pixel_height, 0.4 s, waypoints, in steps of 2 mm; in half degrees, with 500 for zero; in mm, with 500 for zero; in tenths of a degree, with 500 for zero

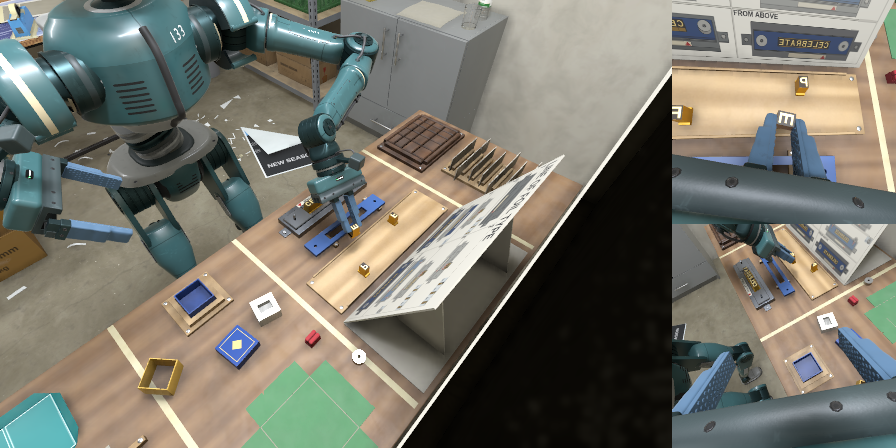R -326 395 369, 65 67 34, 46 0 -89, 110. L 35 601 511, 35 79 -51, -83 0 -56, 17. Base. Camera 1534, 0 76 65, 100 0 0

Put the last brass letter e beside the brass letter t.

R115205570500500500500 L347197466501566499483 B499500500
